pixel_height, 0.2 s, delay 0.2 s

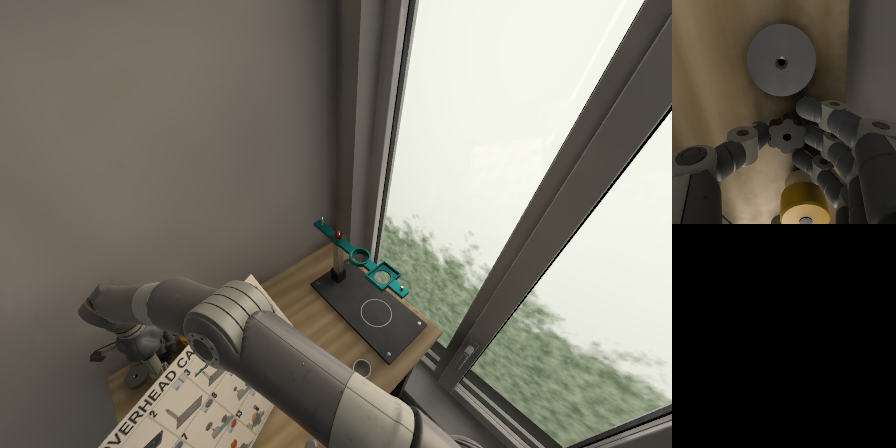R -499 805 342, 0 100 0, -53 0 85, 30, tips 0 -25 175, 30 21 177, 0 28 178, -30 21 177. Base. Camera 831, 0 65 76, 100 0 0

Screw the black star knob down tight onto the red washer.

R159355049500497500485t500504499i500501500m500491498r500501500 B500500500
